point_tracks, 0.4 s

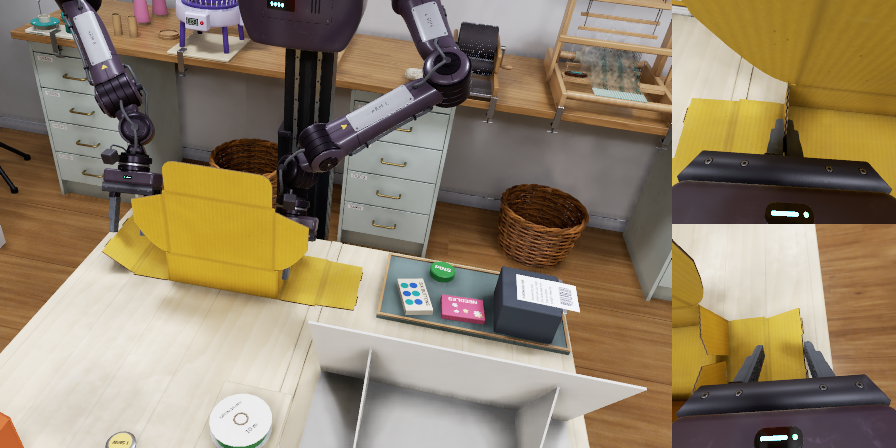R -435 9 1232, -10 99 5, -99 -10 13, 57. L -109 100 1188, -15 99 1, -99 -15 8, 2. Base. Camera 804, 8 -82 -57
0: (132.8, 170.3, 1.226)
1: (145.5, 229.1, 1.227)
2: (111.2, 225.3, 1.237)
10: (289.9, 213.5, 1.187)
11: (276.1, 271.2, 1.189)
12: (286.7, 272.9, 1.187)
base: (0.000, 0.000, 0.000)

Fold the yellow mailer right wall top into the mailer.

0: (129.5, 168.5, 1.221)
1: (148.1, 225.6, 1.217)
2: (115.3, 226.3, 1.233)
10: (289.8, 218.2, 1.190)
11: (276.6, 275.4, 1.197)
12: (286.1, 277.0, 1.195)
